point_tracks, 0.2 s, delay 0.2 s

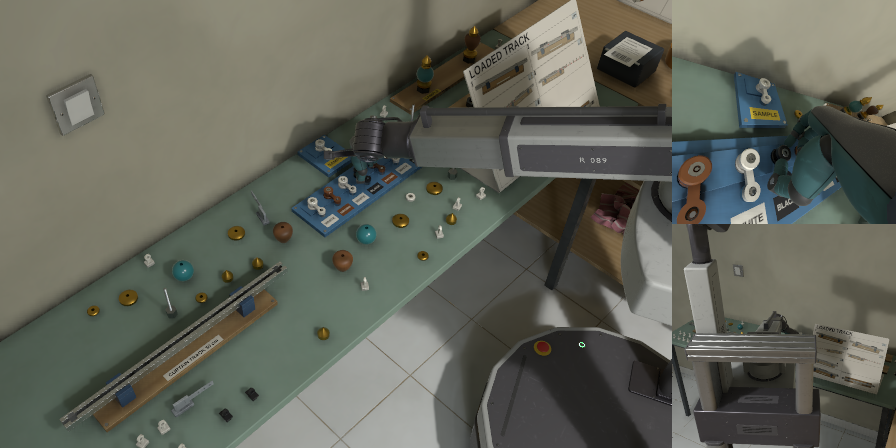R 54 -120 1692, 2 67 75, -4 -75 67, 4, tips 17 30 104, 18 65 105, 7 34 80, -9 30 73, -18 31 64. Base. Camera 1203, 0 -67 -74
0: (358.9, 132.5, 1.603)
1: (358.7, 175.3, 1.684)
2: (358.1, 168.0, 1.700)
3: (0.017, 0.030, 0.104)
4: (0.018, 0.065, 0.105)
5: (0.007, 0.034, 0.080)
6: (-0.009, 0.030, 0.073)
7: (-0.018, 0.031, 0.064)
base: (0.000, 0.000, 0.000)

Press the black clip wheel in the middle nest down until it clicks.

0: (358.8, 132.6, 1.603)
1: (358.9, 176.5, 1.682)
2: (358.0, 166.9, 1.703)
3: (0.016, 0.026, 0.104)
4: (0.017, 0.070, 0.105)
5: (0.007, 0.035, 0.083)
6: (-0.008, 0.030, 0.076)
7: (-0.018, 0.032, 0.068)
